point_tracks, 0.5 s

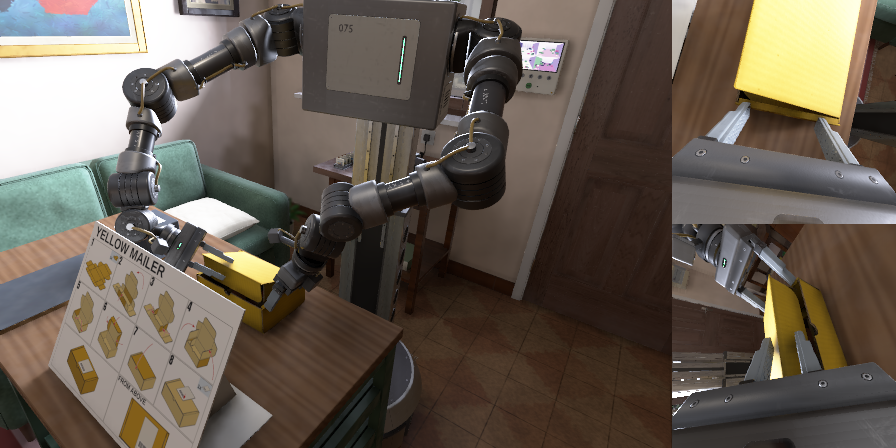R -256 101 909, 86 47 18, -43 88 -21, 31. L -114 157 893, -43 64 64, 57 -36 74, 91. Base. Camera 629, 4 -89 -46
0: (174.1, 242.6, 0.887)
1: (228.7, 256.9, 0.914)
2: (217.7, 277.0, 0.903)
10: (305.0, 261.9, 0.816)
11: (300.0, 281.2, 0.934)
12: (267.5, 305.2, 0.852)
base: (0.000, 0.000, 0.000)

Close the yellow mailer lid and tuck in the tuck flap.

0: (186.0, 233.1, 0.900)
1: (231.5, 263.7, 0.927)
2: (214.0, 279.4, 0.894)
10: (304.7, 264.3, 0.821)
11: (300.1, 284.0, 0.937)
12: (267.8, 307.9, 0.855)
